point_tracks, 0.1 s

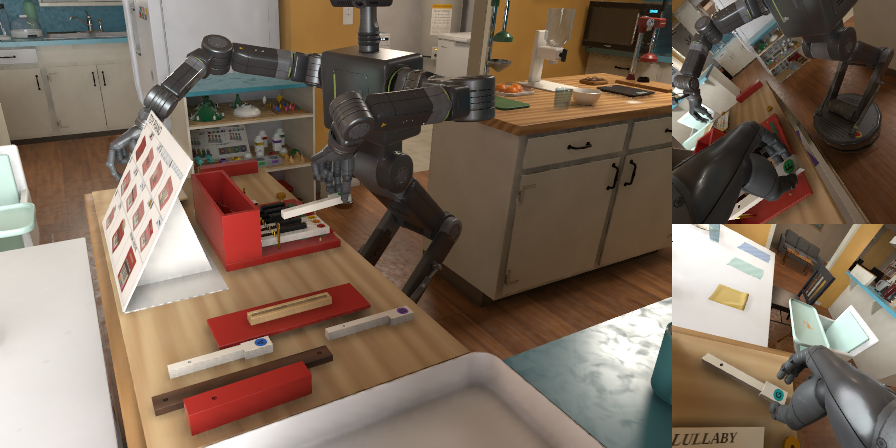R -574 -136 1458, 1 96 26, -100 4 -9, 33, tips 15 23 124, 23 71 126, 6 71 126, -10 40 66, -21 39 60. L 10 -68 1162, 5 90 44, 42 38 -82, 19, tips 16 -29 125, 20 -62 126, 4 -62 125, -10 -40 66, -21 -39 59. Base. Camera 1416, 1 -91 -42
0: (122.0, 129.8, 1.427)
1: (136.9, 173.6, 1.460)
2: (117.1, 174.1, 1.456)
3: (0.015, 0.023, 0.124)
4: (0.023, 0.071, 0.126)
5: (0.006, 0.071, 0.126)
6: (-0.010, 0.040, 0.066)
7: (-0.021, 0.039, 0.060)
10: (336.6, 139.1, 1.109)
11: (343.2, 194.8, 1.146)
12: (335.7, 189.0, 1.178)
13: (0.016, -0.029, 0.125)
14: (0.020, -0.062, 0.126)
15: (0.004, -0.062, 0.125)
16: (-0.010, -0.040, 0.066)
17: (-0.021, -0.039, 0.059)
base: (0.000, 0.000, 0.000)

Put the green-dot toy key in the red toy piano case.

0: (121.8, 130.0, 1.427)
1: (136.8, 173.7, 1.460)
2: (116.9, 174.2, 1.456)
10: (318.7, 135.0, 1.147)
11: (326.2, 187.5, 1.192)
12: (322.2, 184.0, 1.212)
13: (0.017, -0.050, 0.119)
14: (0.020, -0.048, 0.121)
15: (0.004, -0.054, 0.122)
16: (-0.010, -0.041, 0.066)
